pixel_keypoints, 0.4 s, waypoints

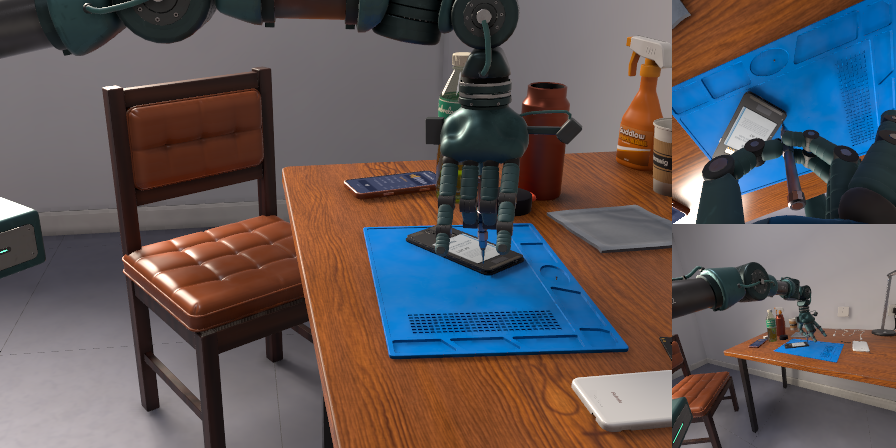R 180 0 911, 5 95 31, -31 31 -90, 0, tips 0 -10 127, 35 104 128, 12 6 130, -12 6 130, -35 90 140. Camera 404, -1 -93 -37

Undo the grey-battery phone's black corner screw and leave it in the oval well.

R646360502646500504643509500t500503498i500500500m500497499r500497499l500502499
